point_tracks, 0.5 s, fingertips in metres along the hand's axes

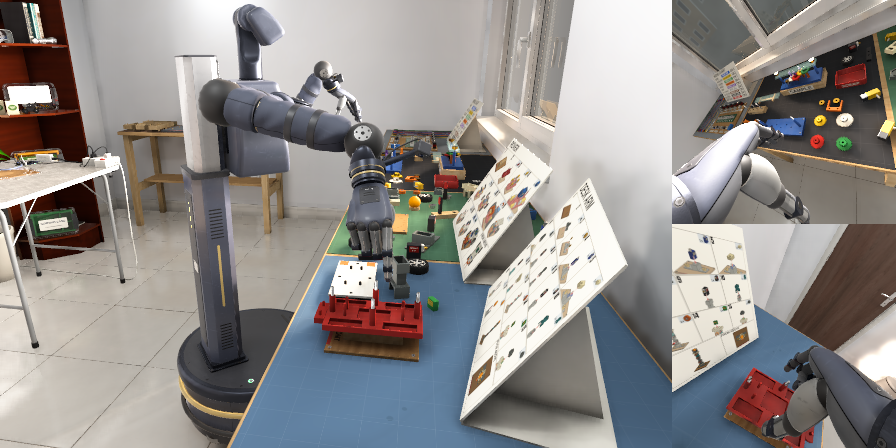R 89 66 780, 19 94 27, -12 30 -95, 54, tips 15 -1 124, 15 91 126, 6 43 74, -10 40 66, -21 39 59. L 47 -429 1887, 0 94 33, -87 17 -47, 96, tips 15 12 123, 21 -106 124, 4 -106 125, -13 -107 122, -28 -104 102. Base. Camera 1216, 0 -94 -33
0: (375.9, 194.1, 0.747)
1: (387.5, 253.8, 0.815)
2: (386.9, 270.2, 0.745)
3 thumb: (0.015, -0.001, 0.124)
4 index: (0.015, 0.091, 0.126)
5 middle: (0.006, 0.043, 0.074)
6 ring: (-0.010, 0.040, 0.066)
7 little: (-0.021, 0.039, 0.059)
10: (346.7, 89.0, 1.847)
11: (334.3, 120.0, 1.860)
12: (358.3, 118.4, 1.914)
13 thumb: (0.015, 0.012, 0.123)
14 index: (0.021, -0.106, 0.124)
15 middle: (0.004, -0.106, 0.125)
16 ring: (-0.013, -0.107, 0.122)
17 little: (-0.028, -0.104, 0.102)
base: (0.000, 0.000, 0.000)

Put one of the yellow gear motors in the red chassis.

0: (408.2, 151.5, 0.771)
1: (417.6, 211.2, 0.837)
2: (428.0, 219.0, 0.795)
3 thumb: (0.015, 0.019, 0.125)
4 index: (0.015, 0.072, 0.125)
10: (346.7, 89.0, 1.848)
11: (334.3, 120.1, 1.860)
12: (358.3, 118.4, 1.915)
